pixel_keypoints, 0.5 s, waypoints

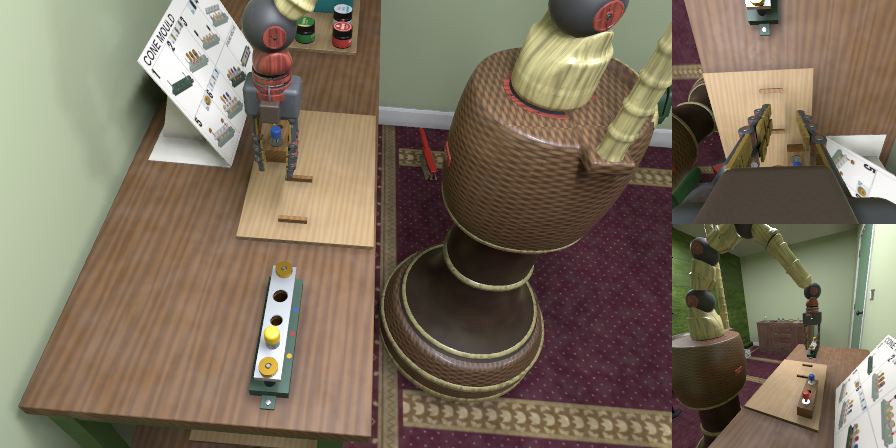R -113 -119 973, -5 64 76, -100 -8 0, 40. Base. Camera 835, 5 -64 -77

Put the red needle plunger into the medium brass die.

R441236642456312630429309630 B500500500
